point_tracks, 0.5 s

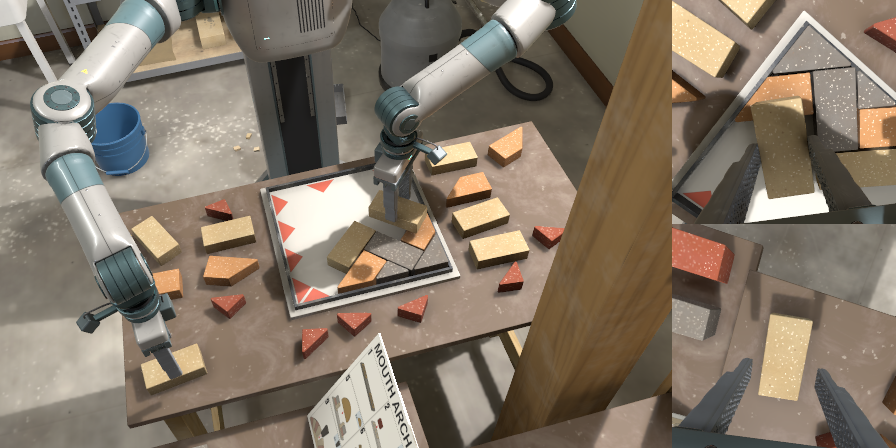R -310 240 1218, 7 62 78, -39 -71 59, 72. L 130 -41 1379, 7 62 78, -47 71 -52, 55. Base. Camera 1980, -6 -62 -78
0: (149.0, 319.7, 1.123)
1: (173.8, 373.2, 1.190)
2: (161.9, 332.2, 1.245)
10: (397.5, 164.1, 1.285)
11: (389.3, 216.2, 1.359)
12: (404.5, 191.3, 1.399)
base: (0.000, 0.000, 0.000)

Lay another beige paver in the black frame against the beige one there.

0: (146.0, 322.0, 1.121)
1: (170.4, 376.0, 1.187)
2: (159.2, 334.7, 1.242)
10: (379.6, 161.2, 1.297)
11: (372.7, 210.8, 1.375)
12: (387.6, 190.0, 1.408)
